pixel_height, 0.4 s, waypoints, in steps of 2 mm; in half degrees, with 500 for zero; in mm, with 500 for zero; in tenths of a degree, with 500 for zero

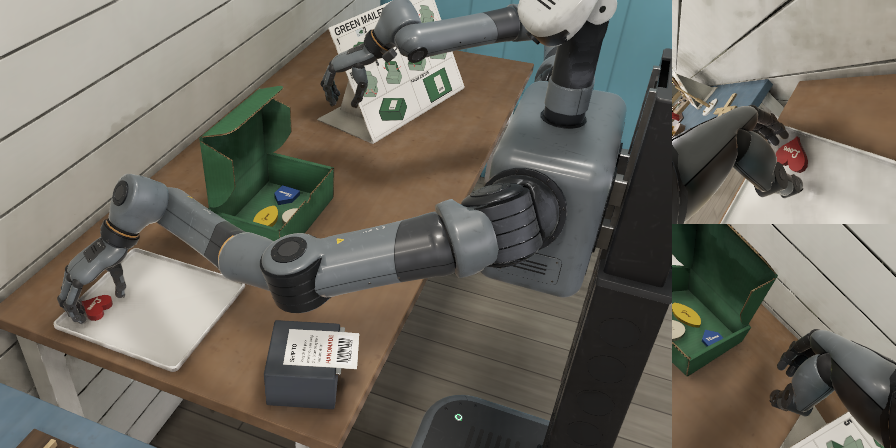R 22 726 1437, -6 100 1, -97 -6 23, 31, tips 17 23 123, 26 70 124, 6 71 125, -15 71 121. L -425 871 936, 1 100 1, 85 -1 53, 60, tips 17 -8 124, 27 -85 124, 6 -85 125, -16 -86 121. Base. Camera 1682, 0 60 80, 100 -1 0

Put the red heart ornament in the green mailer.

R343099478500500500501t499501500i500500500m500500500r500500500 L098302400500500500501t500500500i501500500m500500500r501500500 B500500500
